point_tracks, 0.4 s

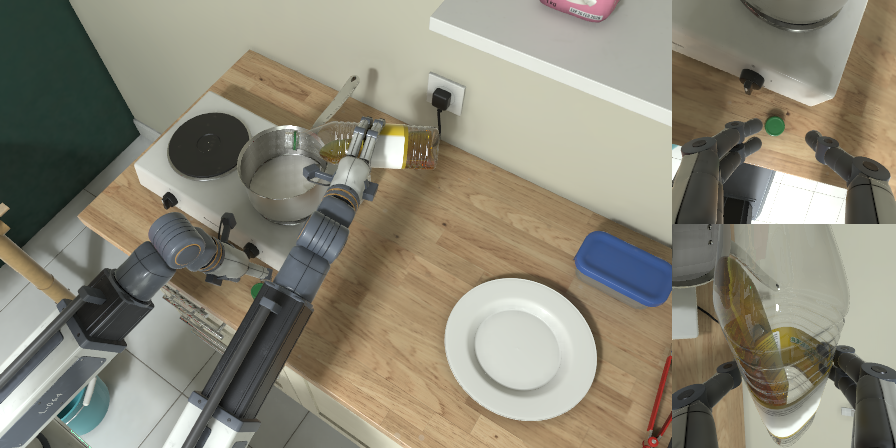R 63 -145 1048, 34 -68 65, 6 -67 -74, 74, tips 0 -46 145, 12 43 146, -12 46 147. L -161 95 1086, 32 29 90, 92 13 -37, 47, tips 0 32 145, 12 -31 146, -12 -32 147. Camera 1067, -7 -51 -86
0: (348.1, 185.4, 0.970)
1: (367.2, 162.8, 1.082)
2: (372.7, 122.7, 1.013)
3: (0.000, -0.046, 0.145)
4: (0.012, 0.043, 0.146)
5: (-0.012, 0.046, 0.147)
10: (217.6, 258.6, 0.978)
11: (265.2, 276.2, 1.074)
12: (234.6, 270.7, 1.099)
13: (0.000, 0.032, 0.145)
14: (0.012, -0.031, 0.146)
15: (-0.012, -0.032, 0.147)

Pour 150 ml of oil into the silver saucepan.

0: (347.2, 185.2, 0.968)
1: (369.8, 158.5, 1.072)
2: (370.8, 124.5, 1.014)
3: (0.000, -0.011, 0.137)
4: (0.012, 0.014, 0.140)
5: (-0.012, 0.016, 0.142)
10: (206.6, 259.3, 0.959)
11: (261.9, 270.0, 1.051)
12: (232.4, 265.1, 1.080)
